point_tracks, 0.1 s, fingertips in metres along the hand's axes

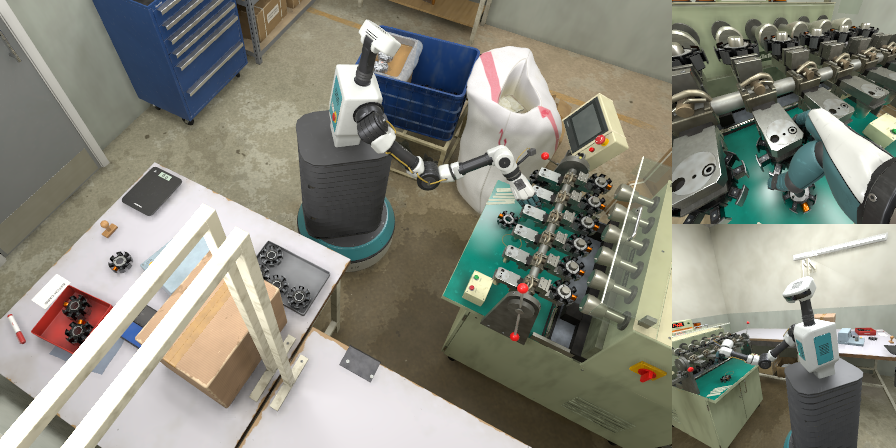R 802 -112 1924, 57 32 76, 24 82 -53, 82, tips 10 3 124, 20 101 125, 3 98 125, -12 94 121, -28 95 107. Base. Camera 2469, 0 -53 -85
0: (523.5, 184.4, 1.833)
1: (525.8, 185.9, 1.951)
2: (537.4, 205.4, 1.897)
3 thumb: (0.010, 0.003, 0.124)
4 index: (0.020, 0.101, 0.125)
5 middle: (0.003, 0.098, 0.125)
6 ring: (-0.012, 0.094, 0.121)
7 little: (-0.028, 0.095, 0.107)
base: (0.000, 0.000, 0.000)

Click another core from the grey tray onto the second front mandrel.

0: (524.3, 182.3, 1.820)
1: (527.7, 185.0, 1.933)
2: (537.9, 202.0, 1.886)
3 thumb: (0.017, 0.047, 0.117)
4 index: (0.021, 0.079, 0.129)
5 middle: (0.004, 0.081, 0.124)
6 ring: (-0.012, 0.088, 0.121)
